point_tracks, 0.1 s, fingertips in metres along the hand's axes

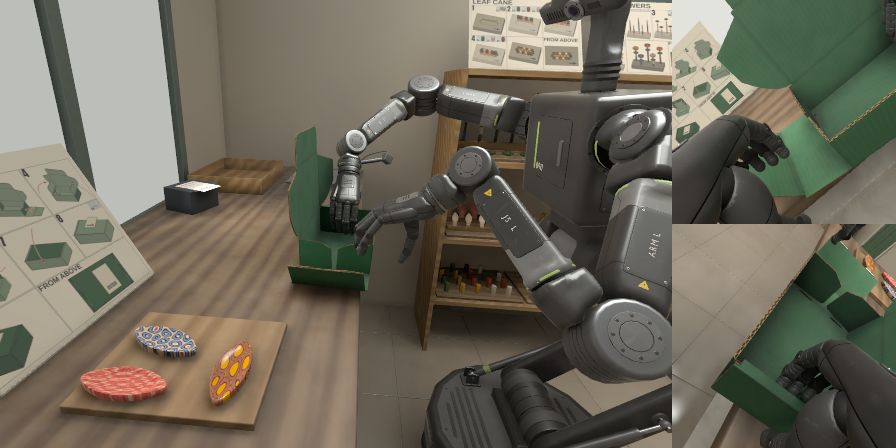R 40 4 1004, -3 91 42, -11 42 -90, 42, tips 15 18 124, 21 76 126, 4 76 125, -13 76 121, -28 78 109. L 91 53 713, -22 90 39, 95 29 -14, 59, tips 15 -10 124, 21 -84 125, 4 -84 125, -13 -85 121, -28 -88 109. Base. Camera 1167, 4 -93 -35
0: (351.9, 182.6, 0.954)
1: (350.5, 219.8, 1.032)
2: (348.9, 229.4, 0.976)
3 thumb: (0.015, 0.018, 0.124)
4 index: (0.021, 0.076, 0.126)
5 middle: (0.004, 0.076, 0.125)
6 ring: (-0.013, 0.076, 0.121)
7 little: (-0.028, 0.078, 0.109)
10: (400.0, 192.8, 0.666)
11: (402.1, 256.5, 0.707)
12: (362.6, 244.1, 0.718)
13 thumb: (0.015, -0.010, 0.124)
14 index: (0.021, -0.084, 0.125)
15 middle: (0.004, -0.084, 0.125)
16 ring: (-0.013, -0.085, 0.121)
17 little: (-0.028, -0.088, 0.109)
base: (0.000, 0.000, 0.000)

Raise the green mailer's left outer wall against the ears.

0: (350.5, 182.9, 0.943)
1: (349.8, 218.7, 1.030)
2: (347.2, 230.6, 0.967)
3 thumb: (0.015, 0.014, 0.124)
4 index: (0.021, 0.079, 0.126)
5 middle: (0.004, 0.079, 0.125)
6 ring: (-0.013, 0.080, 0.121)
7 little: (-0.028, 0.081, 0.109)
10: (424.5, 219.3, 0.659)
11: (416.6, 281.9, 0.705)
12: (375.6, 260.2, 0.718)
13 thumb: (0.015, -0.006, 0.124)
14 index: (0.021, -0.088, 0.125)
15 middle: (0.004, -0.088, 0.125)
16 ring: (-0.013, -0.089, 0.121)
17 little: (-0.028, -0.090, 0.109)
